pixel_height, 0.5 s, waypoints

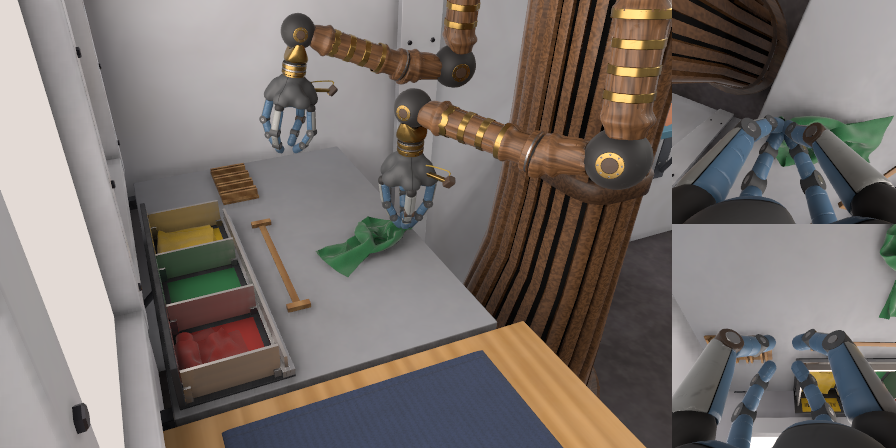R -142 626 1362, -16 98 -7, -40 -13 -91, 40, tips 0 -30 179, 30 0 179, 0 30 179, -30 -1 178. L 151 737 1160, -1 100 1, 3 1 -100, 1, tips 0 8 180, 12 1 180, 1 -13 181, -12 1 181. Base. Camera 794, -1 54 84, 100 2 0

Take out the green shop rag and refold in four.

R285142169500500500501i501499500m500500500r500500500 L369161232506443526499t500484490i480499487m499525485r525499485 B500500500
